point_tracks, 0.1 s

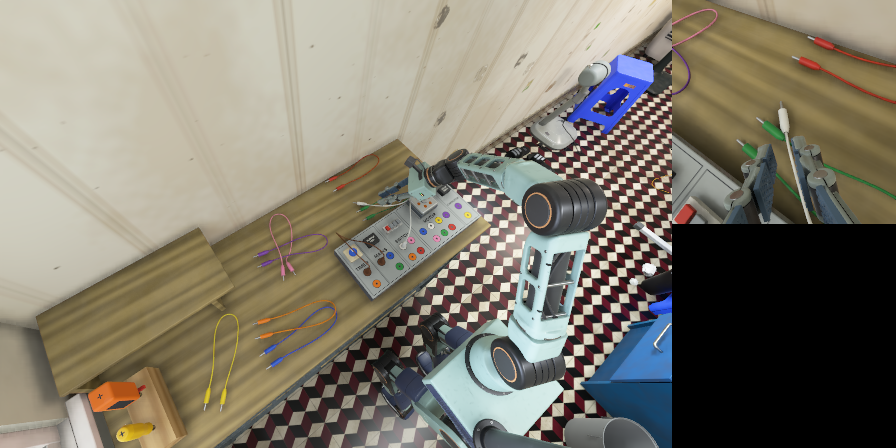R 167 -91 1047, -64 26 72, 14 -88 44, 20. Base. Camera 952, 4 -47 -88
0: (412.5, 184.2, 0.961)
1: (383.2, 201.4, 1.038)
2: (384.0, 191.6, 1.056)
base: (0.000, 0.000, 0.000)

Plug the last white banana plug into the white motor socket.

0: (411.0, 187.4, 0.976)
1: (381.4, 203.4, 1.052)
2: (382.6, 193.8, 1.070)
